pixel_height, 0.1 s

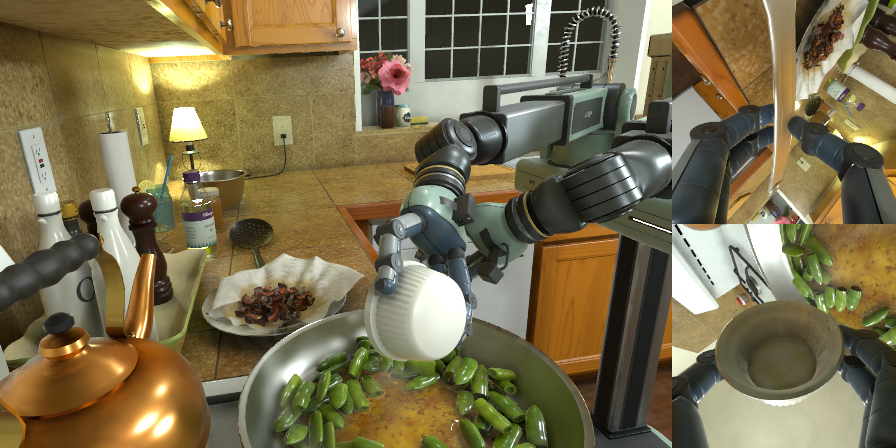R 67 207 369, -28 47 -84, 60 77 23, 78, tips 0 -51 146, 12 47 146, -12 42 146. L 125 256 606, -62 54 58, -67 -74 -3, 5, tips 0 12 144, 12 -9 145, -12 -12 147. Camera 370, -2 31 95, 100 5 0

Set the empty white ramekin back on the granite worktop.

R422310164508489508485t500514500i500487499m500489499 L429258115500500500495t500495498i500509496m500511496
